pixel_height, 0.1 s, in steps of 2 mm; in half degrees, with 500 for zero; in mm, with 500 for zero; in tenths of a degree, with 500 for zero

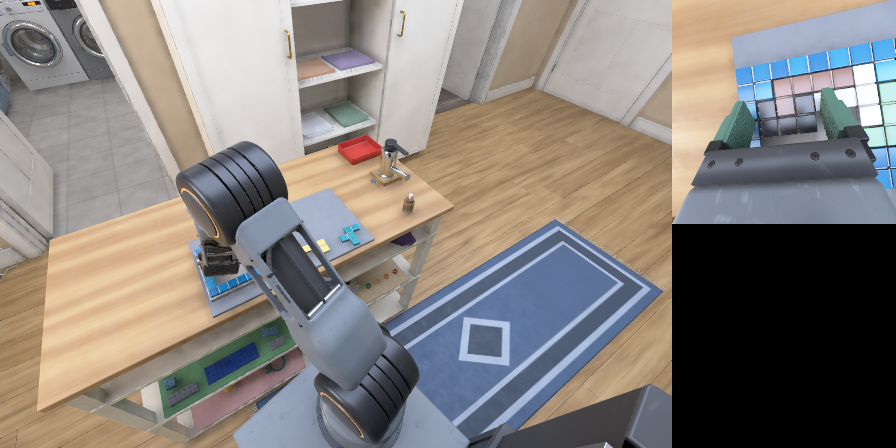R -318 659 492, -36 70 61, 86 0 51, 80. Base. Camera 1514, 0 74 67, 100 0 0

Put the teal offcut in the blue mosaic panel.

R220251431500501500513 B500500500
